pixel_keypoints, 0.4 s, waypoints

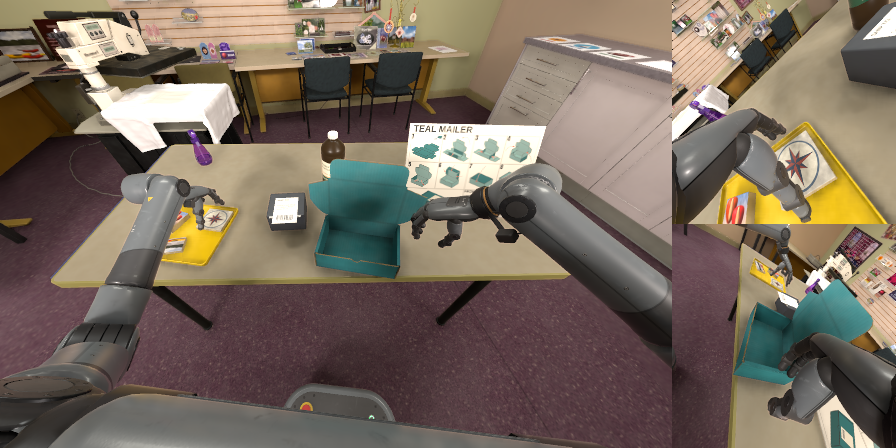R 234 33 555, 0 66 76, -84 -41 36, 42, tips 17 18 123, 26 76 124, 6 76 125, -15 76 121. L -423 -38 753, 0 64 77, -16 76 -63, 96, tips 17 13 122, 29 -103 124, 6 -107 125, -13 -40 67. Base. Head 6 49. Camera 1309, 0 -66 -75

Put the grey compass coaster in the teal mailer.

R611466500607528498580510502t500500500i500500500m500500500r500500500 L360452523t500500499i500497499m500500500r500500500 B500500500 E499500
